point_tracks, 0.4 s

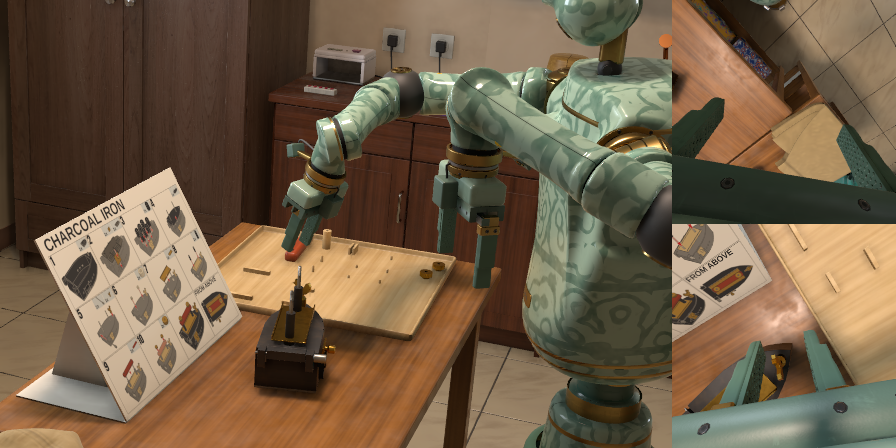R -66 28 1938, -34 81 48, 59 -21 78, 39. L 165 47 1449, -6 94 34, 29 35 -89, 110. Base. Camera 1635, 6 -94 -33
0: (319.9, 182.2, 1.881)
1: (286.0, 243.2, 1.916)
2: (307.0, 235.6, 1.961)
10: (471.4, 171.0, 1.408)
11: (482.5, 279.0, 1.391)
12: (443.4, 241.4, 1.507)
base: (0.000, 0.000, 0.000)

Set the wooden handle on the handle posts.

0: (311.1, 174.1, 2.001)
1: (285.1, 232.5, 2.045)
2: (312.3, 228.6, 2.077)
10: (471.4, 170.8, 1.408)
11: (482.6, 278.8, 1.391)
12: (443.5, 241.3, 1.507)
